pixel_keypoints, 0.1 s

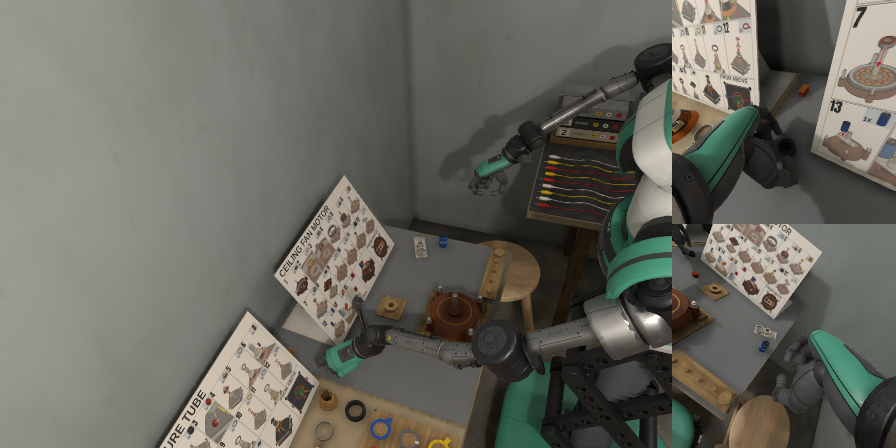R 451 -83 1500, 10 82 57, -96 -7 27, 10, tips 17 29 107, 18 65 108, 6 43 74, -10 40 66, -21 39 60. L 5 368 1375, -2 40 92, 92 -35 17, 23, tips 17 -21 106, 17 -73 107, 6 -44 74, -10 -40 66, -22 -39 60. Base. Camera 1235, -13 -71 -70

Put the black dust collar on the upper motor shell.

R652404500655458500641457501t500500500i500500500m500500500r500500499l500500500 L501692510506698509495705510t500495500i500504501m500500500r500500500l501500500 B500500500
